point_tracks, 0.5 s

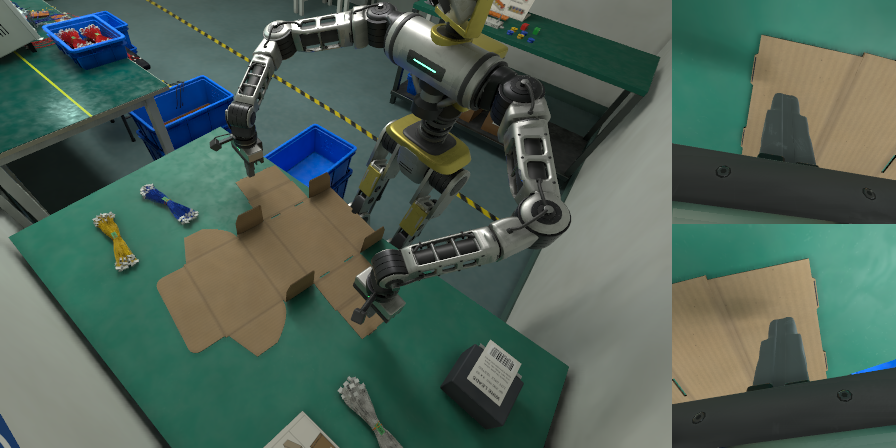R -272 -164 1023, -10 60 79, -62 -66 42, 0. L 83 211 778, -9 61 79, -63 -65 43, 0. Base. Camera 787, 9 -60 -79
0: (244.7, 141.2, 0.927)
1: (251.1, 173.3, 1.018)
2: (248.0, 169.6, 1.027)
10: (379.5, 288.3, 0.683)
11: (366.6, 307.2, 0.782)
12: (372.2, 313.6, 0.773)
base: (0.000, 0.000, 0.000)

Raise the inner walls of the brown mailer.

0: (247.8, 138.1, 0.988)
1: (253.7, 168.7, 1.080)
2: (250.7, 165.2, 1.088)
10: (401.3, 303.6, 0.703)
11: (386.2, 320.0, 0.802)
12: (391.8, 326.4, 0.794)
